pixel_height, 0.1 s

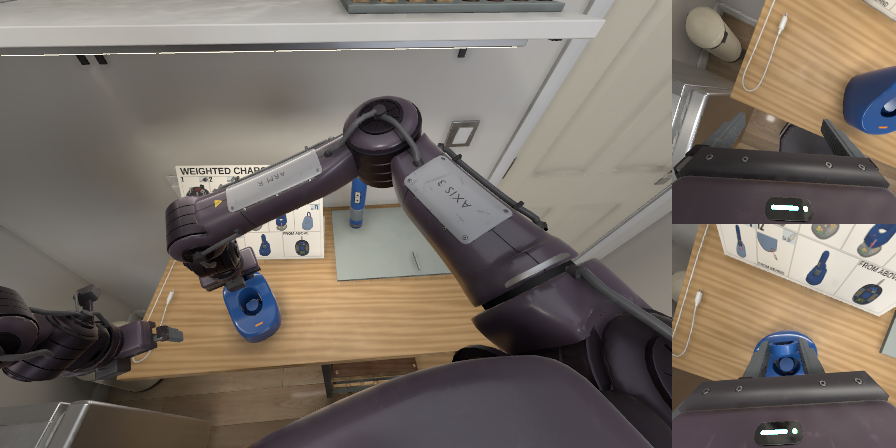R -234 535 301, -14 94 31, 88 -2 47, 41. L -387 544 142, -10 97 23, 92 0 40, 110. Base. Camera 679, 0 75 67, 100 0 0

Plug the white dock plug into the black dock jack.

R239277143500500500515 L145348135 B500500500
